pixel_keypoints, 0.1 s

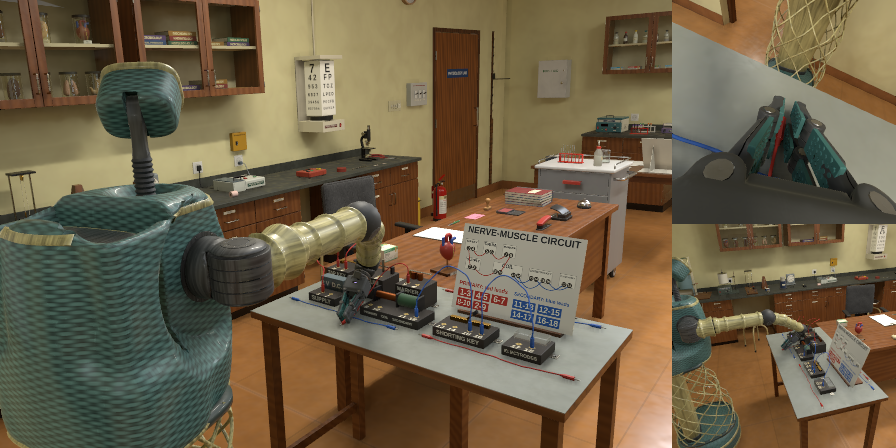R 30 309 2015, -38 75 -55, -87 -9 48, 11. Base. Camera 817, -4 -97 -24

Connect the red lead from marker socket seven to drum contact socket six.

R520590499510634501505633498 B500500500
